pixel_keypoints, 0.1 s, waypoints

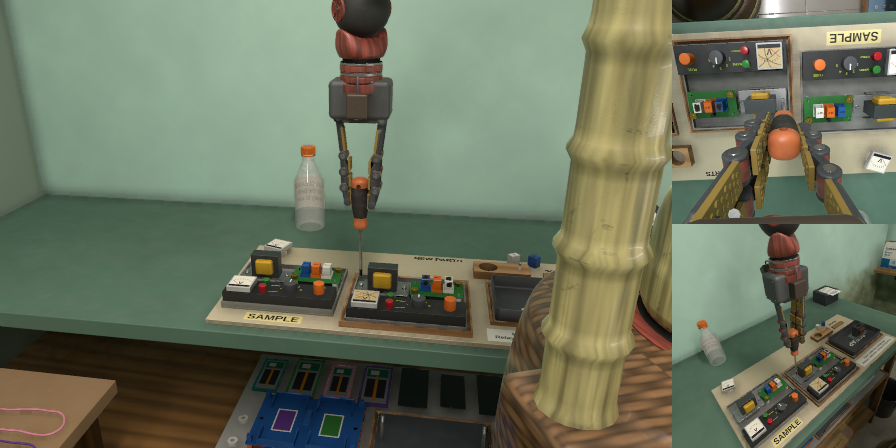R 39 -50 938, 1 93 37, -98 -6 17, 26. Base. Camera 1375, -1 -93 -37

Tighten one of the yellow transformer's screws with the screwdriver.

R524360508534470509512468508 B501500500
